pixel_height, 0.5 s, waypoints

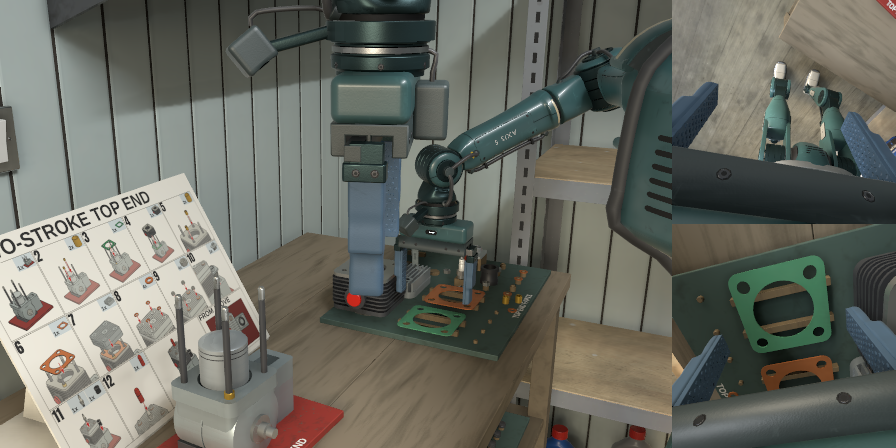R 160 443 1077, 0 100 0, -89 0 45, 104. L 28 157 465, 0 100 0, 17 0 99, 110. Base. Camera 516, 0 29 96, 100 0 0

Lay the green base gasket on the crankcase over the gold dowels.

R431314028500501500500 L376244359 B500500500
